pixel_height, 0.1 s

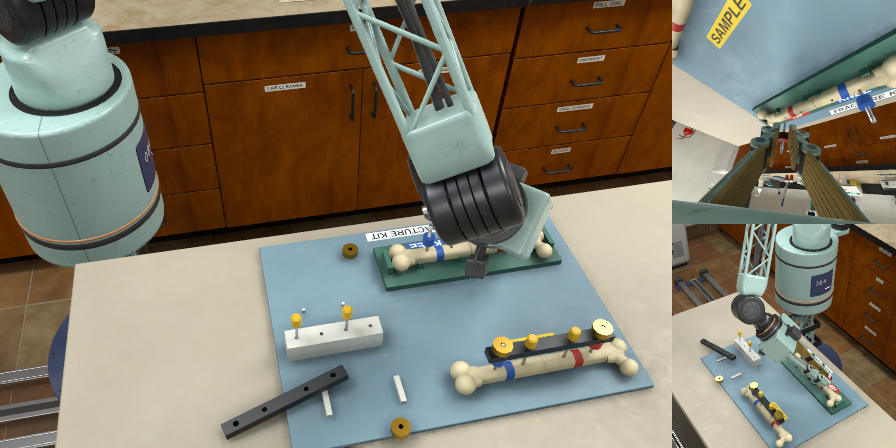R 274 683 682, 38 71 59, -84 0 55, 17. Base. Camera 775, 1 71 70, 100 -1 0

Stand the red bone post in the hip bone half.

R511224089500500500491 B500500500
